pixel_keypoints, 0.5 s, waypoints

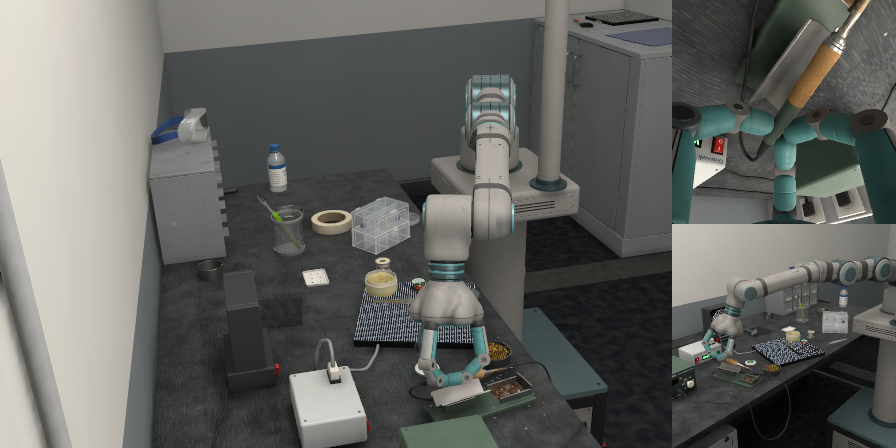R 184 273 1291, -1 100 4, 42 4 -91, 9, tips 0 -21 161, 6 6 160, -11 7 158. Camera 849, -6 -92 -40

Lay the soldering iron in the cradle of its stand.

R608650506605753503611757510t500506497i497496496m503497498
